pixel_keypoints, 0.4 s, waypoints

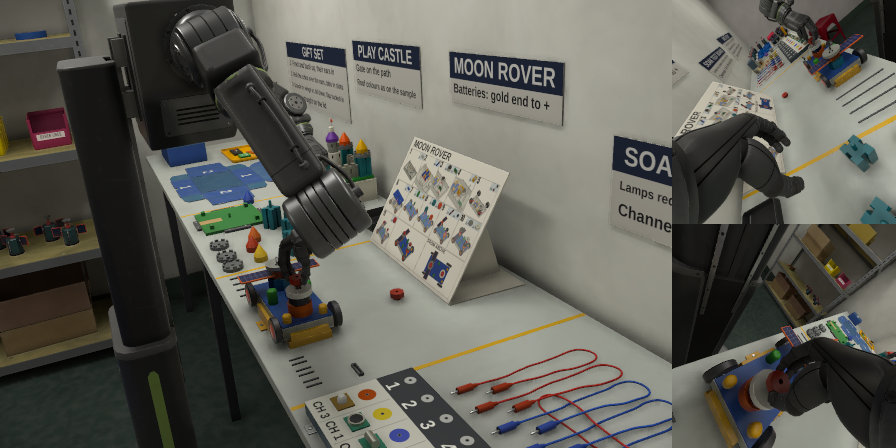R -75 105 1253, 10 93 35, -71 -18 69, 24, tips 13 23 104, 20 60 105, 5 58 105, -9 36 47, -18 35 43. L -63 -114 1673, 9 93 35, -53 -25 81, 42, tips 12 -12 105, 20 -66 105, 5 -66 105, -9 -34 55, -18 -33 50. Base. Camera 1451, -9 -93 -35

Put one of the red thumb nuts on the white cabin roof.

R454496500464585502459577498t502517495i498490498m500494498r500499501l500500500 L470367500469430502482437498t500500500i500500500m500500500r500500500l501499499 B500499500
